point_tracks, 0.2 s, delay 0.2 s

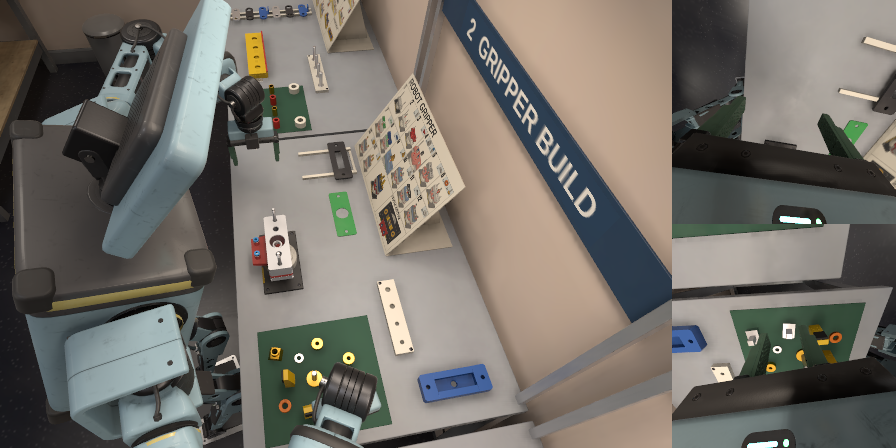R 14 372 803, -3 57 82, -94 26 -22, 41. L -219 -181 1146, -3 57 82, 98 -13 12, 102. Base. Camera 971, 3 -57 -82
0: (345.6, 403.0, 0.705)
1: (356.9, 410.5, 0.810)
2: (327.3, 422.0, 0.797)
10: (249.1, 123.6, 1.048)
11: (277.4, 154.8, 1.154)
12: (232.8, 159.5, 1.139)
base: (0.000, 0.000, 0.000)

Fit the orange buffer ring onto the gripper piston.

0: (345.0, 402.8, 0.704)
1: (356.5, 410.4, 0.810)
2: (326.8, 421.8, 0.796)
10: (248.6, 123.5, 1.048)
11: (277.0, 154.7, 1.153)
12: (232.4, 159.4, 1.139)
base: (-0.040, 0.036, 0.000)
